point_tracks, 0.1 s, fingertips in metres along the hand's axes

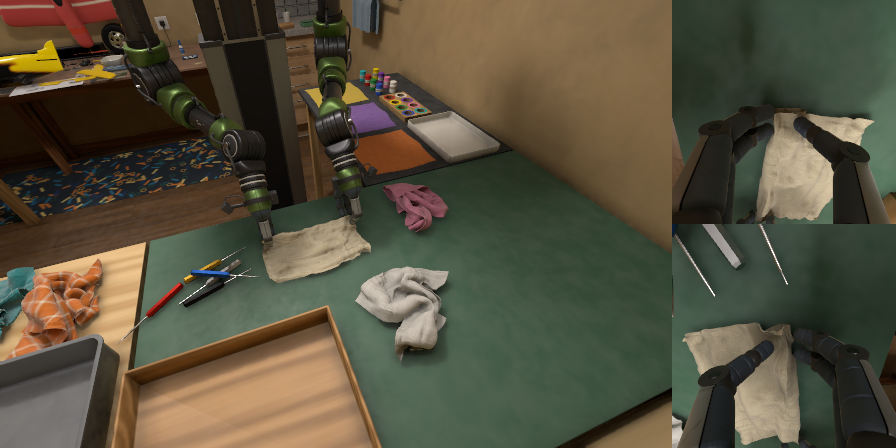R -177 33 791, 5 74 67, -32 -62 71, 21, tips 0 -20 146, 12 19 147, -12 18 146. L 37 -24 836, 5 74 67, 42 59 -69, 21, tips 0 19 145, 12 -19 147, -12 -18 146. Base. Camera 600, -4 -71 -70
0: (256.8, 199.1, 0.710)
1: (268.4, 241.0, 0.776)
2: (265.8, 230.5, 0.806)
3 thumb: (0.000, -0.020, 0.146)
4 index: (0.012, 0.019, 0.147)
5 middle: (-0.012, 0.018, 0.146)
10: (347.2, 177.6, 0.756)
11: (351.7, 218.7, 0.822)
12: (345.0, 210.3, 0.850)
13 thumb: (0.000, 0.019, 0.145)
14 index: (0.012, -0.019, 0.147)
15 middle: (-0.012, -0.018, 0.146)
base: (0.000, 0.000, 0.000)

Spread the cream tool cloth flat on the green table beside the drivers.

0: (255.9, 197.8, 0.689)
1: (267.7, 240.1, 0.758)
2: (265.0, 229.0, 0.787)
3 thumb: (0.000, -0.021, 0.146)
4 index: (0.012, 0.020, 0.146)
10: (350.2, 175.6, 0.735)
11: (354.1, 217.0, 0.805)
12: (346.9, 208.2, 0.832)
13 thumb: (0.000, 0.019, 0.146)
